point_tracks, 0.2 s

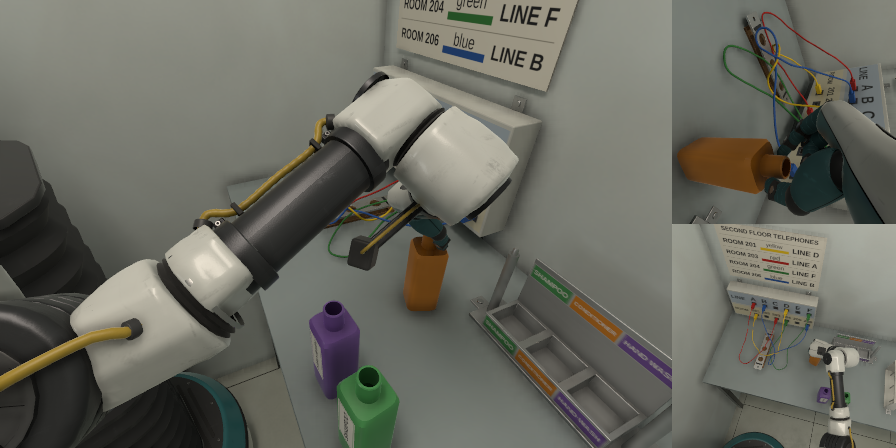R 135 14 477, 49 53 69, -43 -53 73, 14, tips 15 25 124, 16 65 125, 7 45 63, -10 43 56, -22 42 51. Base. Camera 442, -2 -80 -60
0: (399.1, 181.3, 0.395)
1: (437.3, 240.0, 0.465)
2: (422.0, 226.6, 0.490)
3: (0.015, 0.025, 0.124)
4: (0.016, 0.065, 0.125)
5: (0.007, 0.045, 0.063)
6: (-0.010, 0.043, 0.056)
7: (-0.022, 0.042, 0.051)
base: (0.000, 0.000, 0.000)

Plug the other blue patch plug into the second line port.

0: (399.2, 181.3, 0.395)
1: (441.5, 243.6, 0.458)
2: (418.3, 223.4, 0.496)
3: (0.015, 0.014, 0.124)
4: (0.016, 0.079, 0.125)
5: (0.007, 0.044, 0.069)
6: (-0.010, 0.042, 0.060)
7: (-0.022, 0.041, 0.054)
